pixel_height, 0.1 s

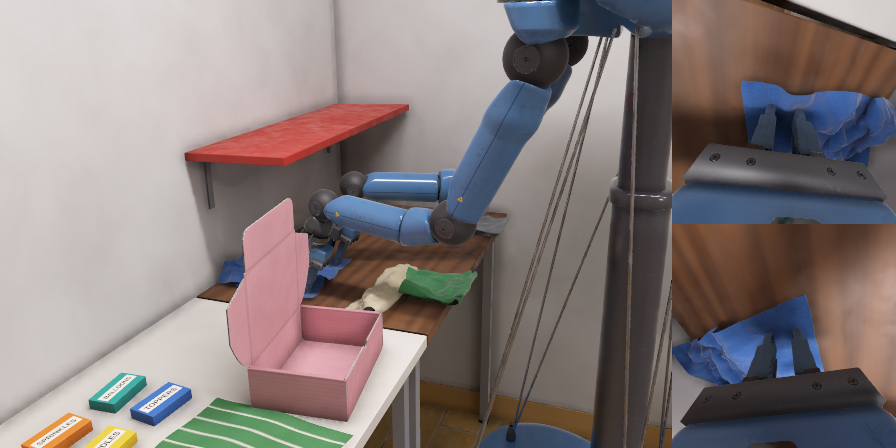R -39 622 1626, -29 94 16, 81 33 -48, 25. L -116 622 1454, -30 94 14, -85 -33 40, 25. Base. Camera 642, -1 31 95, 100 5 0

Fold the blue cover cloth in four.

R339258015498497495501 L307285016498500495501 B500500500
